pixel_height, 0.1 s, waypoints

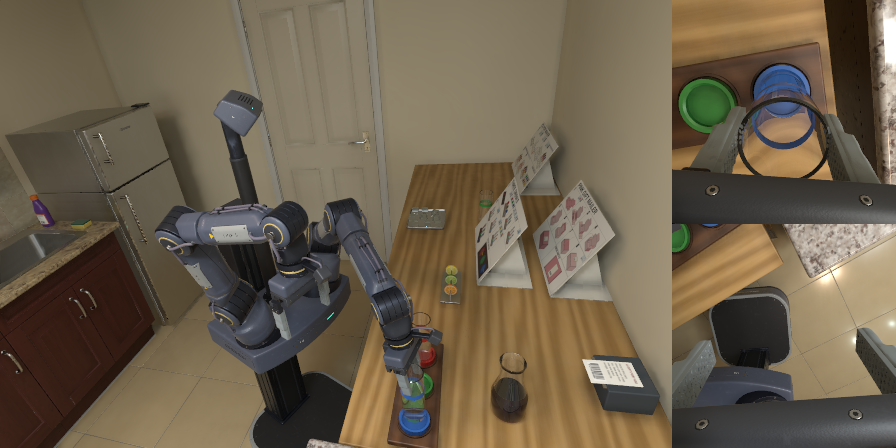R -139 556 632, 0 100 0, -65 0 -76, 110. L 77 806 650, 16 98 -9, -51 0 -86, 58. Base. Camera 991, -6 48 88, 99 13 0

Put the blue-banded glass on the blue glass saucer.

L411385159500499500494
